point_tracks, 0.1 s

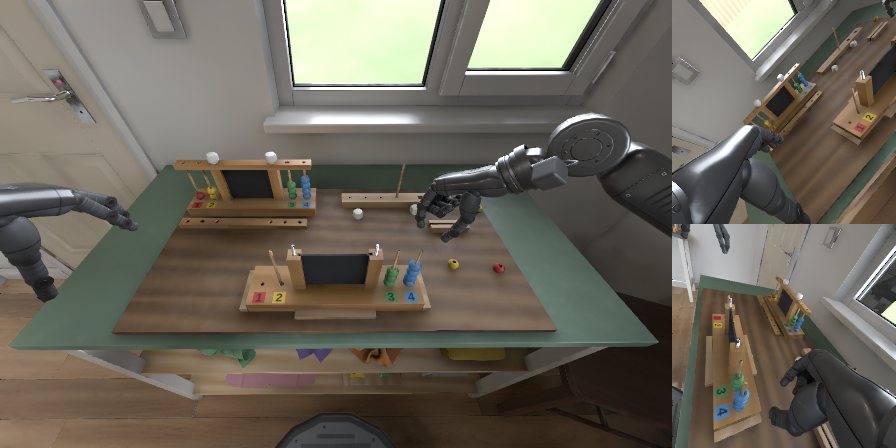R 183 8 447, -20 79 58, -75 -50 43, 19, tips 15 23 125, 15 71 126, 7 43 74, -10 40 66, -21 39 59. L -333 40 326, 0 69 72, -26 70 -67, 96, tips 15 12 123, 21 -106 124, 4 -106 125, -13 -107 122, -28 -104 102. Base. Head 0 37. Camera 487, 0 -69 -72
0: (466.0, 167.7, 0.377)
1: (442.9, 232.7, 0.438)
2: (423.4, 222.0, 0.455)
3: (0.015, 0.023, 0.125)
4: (0.015, 0.071, 0.126)
5: (0.007, 0.043, 0.074)
6: (-0.010, 0.040, 0.066)
7: (-0.021, 0.039, 0.059)
10: (1.6, 180.3, 0.239)
11: (44.8, 290.4, 0.287)
12: (125.9, 222.8, 0.365)
13: (0.015, 0.012, 0.123)
14: (0.021, -0.106, 0.124)
15: (0.004, -0.106, 0.125)
16: (-0.013, -0.107, 0.122)
17: (-0.028, -0.104, 0.102)
base: (0.000, 0.000, 0.000)
head: (-0.001, 0.647)

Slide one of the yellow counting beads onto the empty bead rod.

0: (483.4, 178.6, 0.412)
1: (462.0, 239.1, 0.468)
2: (442.3, 230.1, 0.483)
4: (0.015, 0.070, 0.126)
5: (0.007, 0.043, 0.073)
10: (1.9, 180.2, 0.239)
11: (45.0, 290.4, 0.287)
12: (126.1, 222.8, 0.365)
